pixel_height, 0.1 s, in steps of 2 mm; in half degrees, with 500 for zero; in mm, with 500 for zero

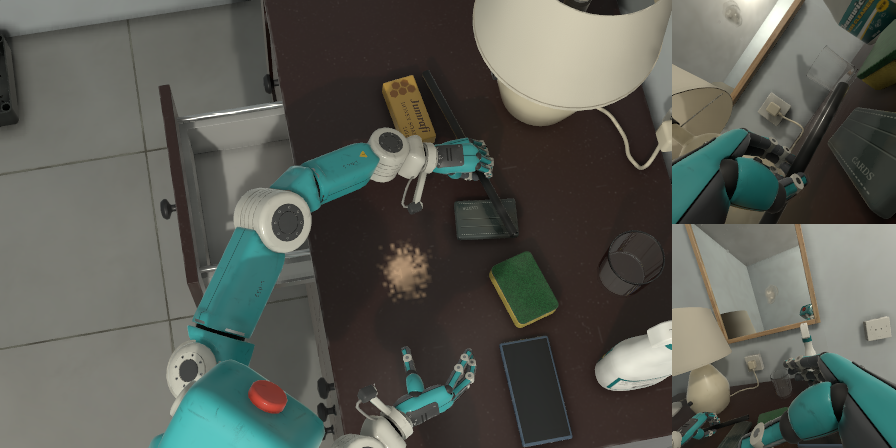R 147 1347 290, 16 28 95, 97 -21 -10, 63, tips 10 -8 81, 14 69 82, 3 70 83, -8 70 80, -19 69 68. L 242 1540 603, 59 81 4, -81 59 -5, 8, tips 12 -20 82, 13 -39 83, 3 -36 83, -8 -33 80, -18 -43 72. Camera 2364, 2 95 32, 100 -2 0

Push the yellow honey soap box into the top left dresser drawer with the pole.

R436354508500500500500 L481175408494501496492t500481492i500509497m500508495r500503498l500500500
